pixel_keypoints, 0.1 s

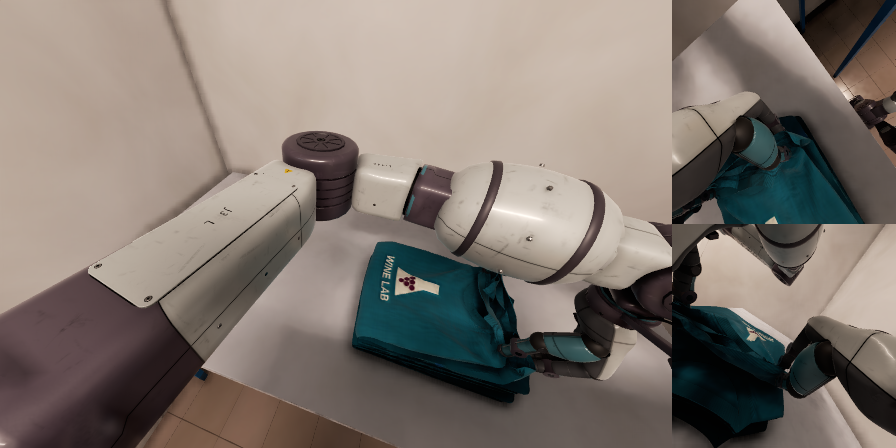R 384 105 549, -53 49 69, -79 -57 -20, 0, tips 21 43 153, 31 64 155, 4 57 153. L 323 236 409, -62 43 66, -73 -64 -26, 2, tips 20 -50 152, 28 -71 154, 7 -72 154. Base. Head 9 43. Camera 559, 0 -73 -68

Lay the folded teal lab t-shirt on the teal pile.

R713535508658569506654563506t504534486i497474488m503493495 L767691512673693510678698506t505469485i500521491m500509496 B500500500 E500500
